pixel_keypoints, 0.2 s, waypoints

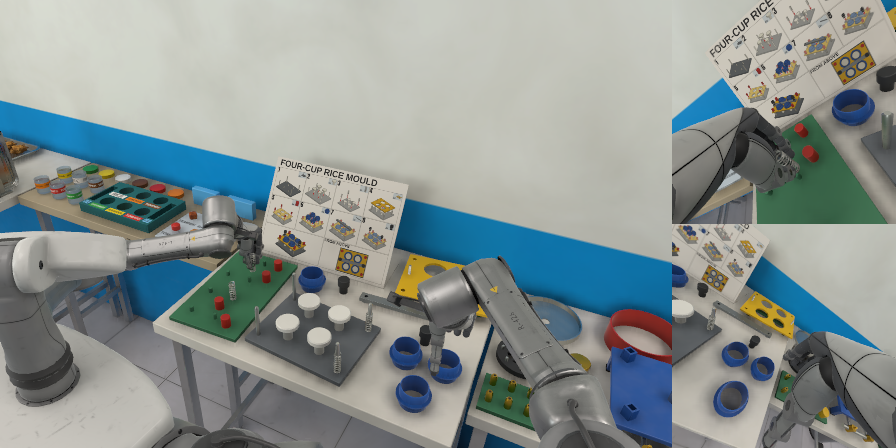R 207 238 970, -2 85 52, 51 -43 74, 104, tips 9 -10 133, 25 112 135, 7 113 135, -11 113 131. L -231 102 1369, -2 85 52, -32 49 -81, 8, tips 16 -37 134, 26 -62 136, 7 -60 135, -11 -44 66. Base. Camera 893, 3 -85 -52

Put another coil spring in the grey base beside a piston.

R614610500593712500615653500 L424489475424550479428544474t501485495i498510497m500507497r500499497 B500500500
